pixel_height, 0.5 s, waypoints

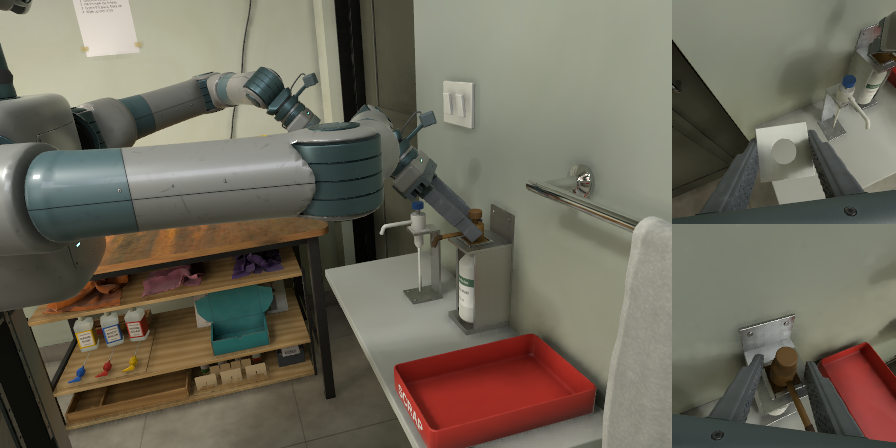R 222 321 801, 68 71 -20, -28 0 -96, 52. L 13 252 1057, 68 73 -3, -3 0 -100, 57. Base. Camera 522, -3 34 94, 100 9 0

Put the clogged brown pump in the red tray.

R474227198500499500501 L350166271500500500490 B500501500
